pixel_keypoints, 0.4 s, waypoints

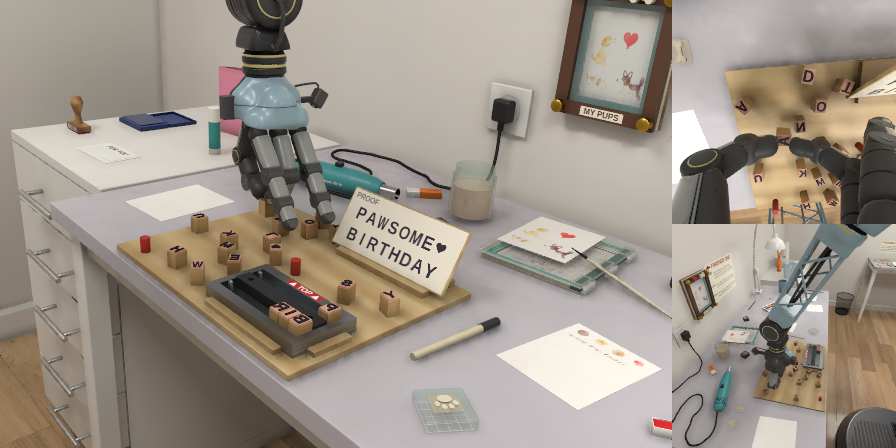R -100 -37 974, -2 94 34, 56 29 -78, 12, tips 0 -19 158, 30 113 167, 0 16 160, -30 118 163. Base. Camera 399, 5 -92 -38

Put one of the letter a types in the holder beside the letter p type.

R448341401445473404445480408t500501499i500504496m500496498r500500500 B500500500
